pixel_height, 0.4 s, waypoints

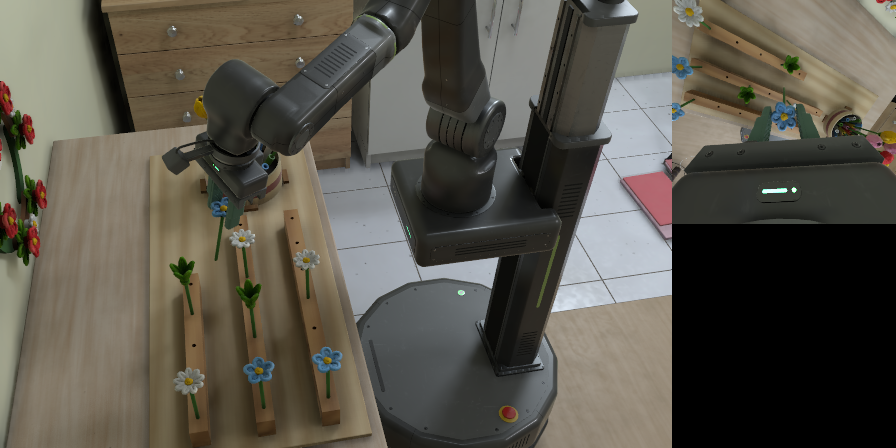R -167 739 798, -21 97 12, -63 -23 74, 34. Base. Camera 1030, 0 69 72, 100 0 0

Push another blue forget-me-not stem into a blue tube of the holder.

R258152289509514519498 B500500500
